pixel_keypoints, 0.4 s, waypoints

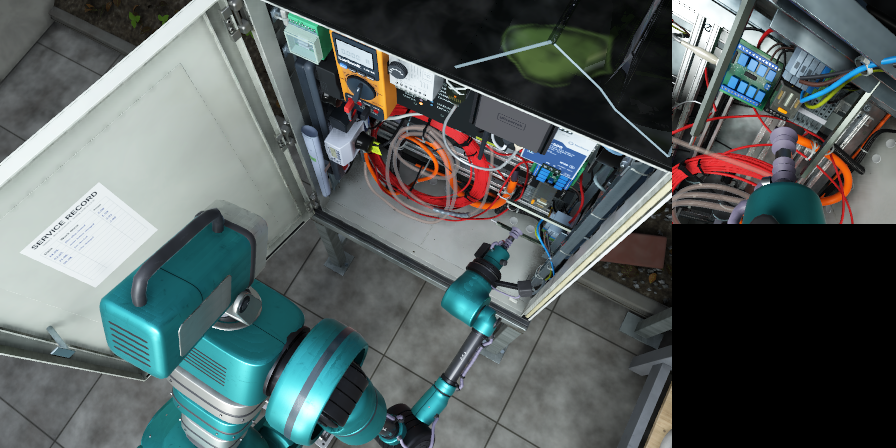R 365 13 1114, 64 -74 20, 61 65 46, 40. Camera 1347, -12 -35 -93

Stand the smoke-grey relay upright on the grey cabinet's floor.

R669536513701466521706476504
